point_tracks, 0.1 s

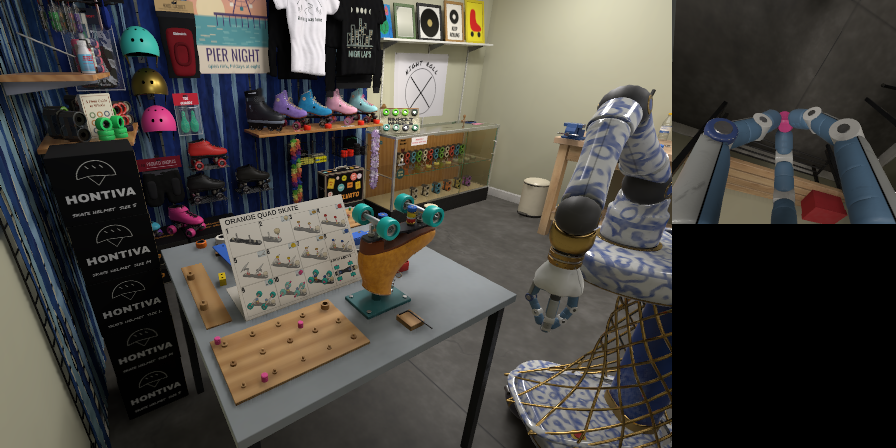R 458 214 771, 0 92 40, 47 35 -81, 10, tips 0 -12 146, 11 7 146, -12 7 146. Base. Camera 1424, 0 -92 -40
0: (559.1, 273.9, 0.723)
1: (538.9, 317.4, 0.783)
2: (551.8, 325.3, 0.759)
3: (0.000, -0.012, 0.146)
4: (0.011, 0.007, 0.146)
5: (-0.012, 0.007, 0.146)
base: (0.000, 0.000, 0.000)

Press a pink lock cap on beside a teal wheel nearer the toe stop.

0: (558.7, 273.7, 0.724)
1: (540.6, 318.5, 0.780)
2: (549.3, 323.8, 0.764)
3: (0.000, 0.001, 0.139)
4: (-0.005, -0.003, 0.136)
5: (0.005, -0.002, 0.136)
base: (0.015, -0.044, 0.061)
